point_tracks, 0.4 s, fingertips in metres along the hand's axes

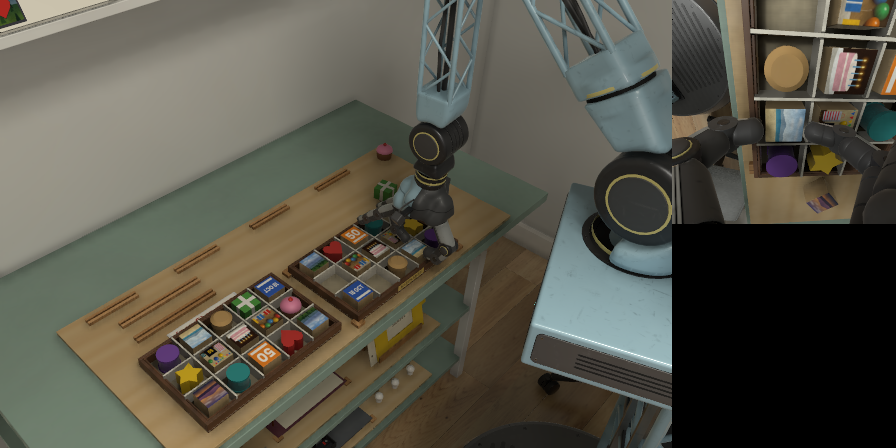R 164 48 1438, -7 74 67, -71 -51 48, 40, tips 0 -33 158, 30 124 157, 0 31 160, -30 125 157. Base. Camera 987, 2 -78 -63
0: (424.2, 202.3, 1.357)
1: (426.5, 254.3, 1.424)
2: (403.9, 238.8, 1.453)
3 thumb: (0.000, -0.033, 0.158)
4 index: (0.030, 0.124, 0.157)
5 middle: (0.000, 0.031, 0.160)
6 ring: (-0.030, 0.125, 0.157)
base: (0.000, 0.000, 0.000)

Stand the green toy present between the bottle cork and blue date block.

0: (423.8, 194.4, 1.355)
1: (426.3, 246.9, 1.421)
2: (403.4, 231.3, 1.451)
3 thumb: (0.000, -0.034, 0.158)
4 index: (0.030, 0.124, 0.158)
6 ring: (-0.030, 0.124, 0.157)
